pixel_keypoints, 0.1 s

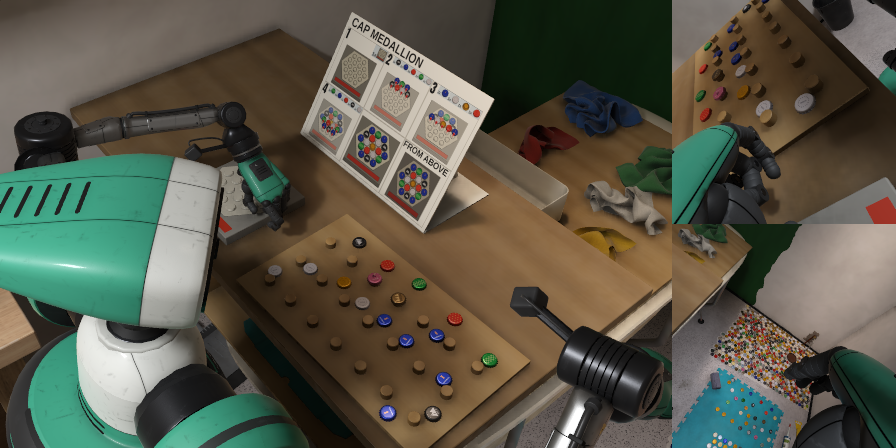R 295 206 775, 0 71 70, 82 -40 41, 96, tips 15 -12 123, 21 106 124, 4 106 125, -13 107 122, -28 104 102. L -145 -7 1462, -2 70 72, -67 -54 51, 24, tips 17 -20 107, 17 -74 108, 6 -44 74, -10 -41 65, -22 -39 59. Base. Camera 1914, 0 -71 -70

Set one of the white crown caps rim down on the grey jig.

R810688500 L429453473423511475441530474t500500500i500500500m500500500r500500500l501500501 B500500500
